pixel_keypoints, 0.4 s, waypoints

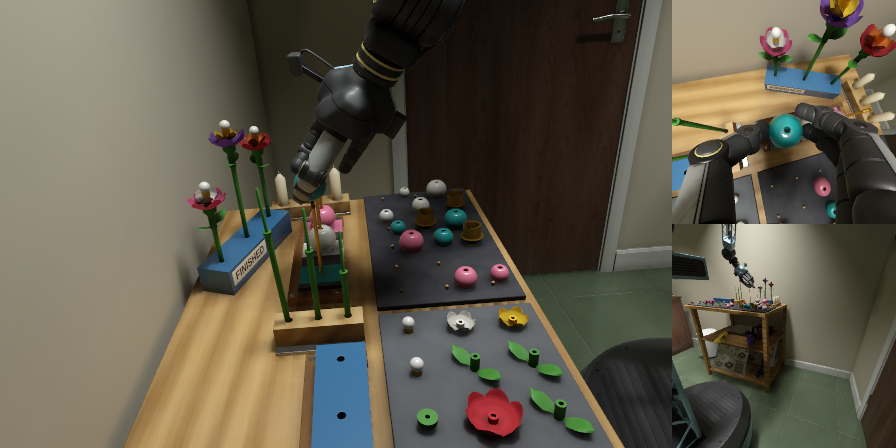R -34 -64 716, -45 68 59, 28 -51 81, 42, tips 0 -31 176, 30 23 176, 0 34 179, -30 95 177. Base. Camera 1252, -10 -88 -46

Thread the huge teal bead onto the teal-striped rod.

R518393540475496545485473527t500507498i500500500m500486497r500500500
